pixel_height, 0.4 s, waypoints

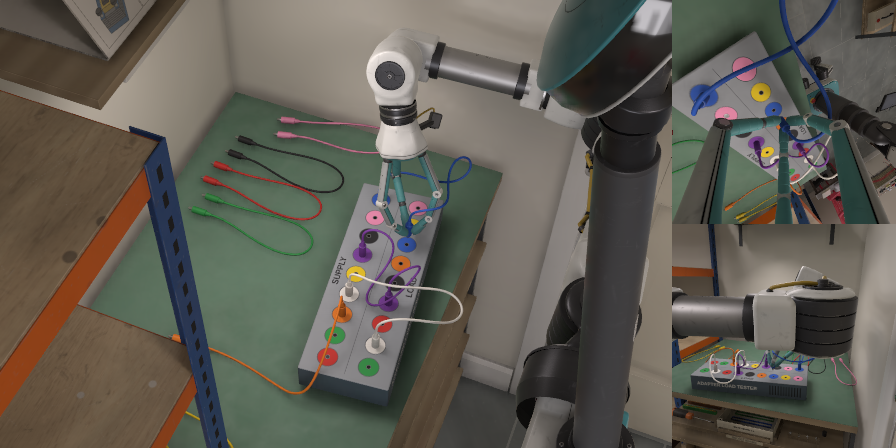R 114 1377 1054, 11 92 -38, 21 -40 -89, 7, tips 0 -12 198, 8 5 198, -8 5 197. Base. Camera 1486, -1 79 61, 100 1 0

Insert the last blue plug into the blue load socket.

R407235085502500498504t500516494i478487490m521488490 B500500500
